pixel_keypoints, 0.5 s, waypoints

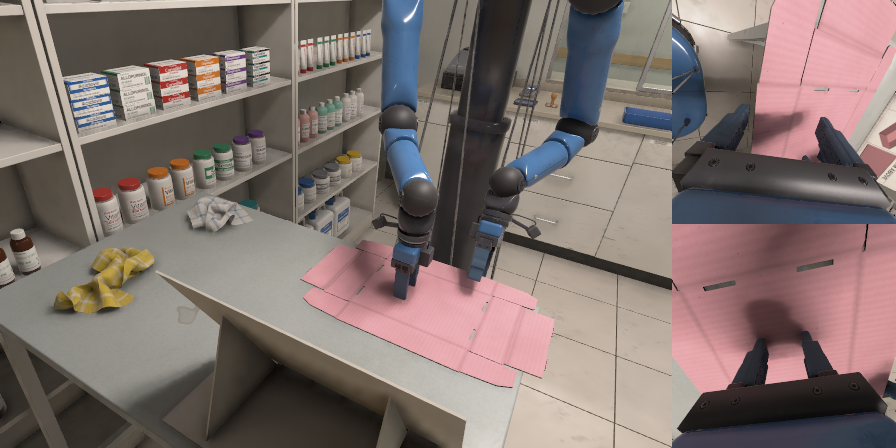R 156 141 981, -4 87 50, 50 -41 76, 47. L 331 118 1015, -29 96 5, -41 -8 -91, 94. Base. Camera 1439, 4 -87 -50

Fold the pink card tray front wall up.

R575526501562604504572583499 L655504510637576501641579501 B500500500
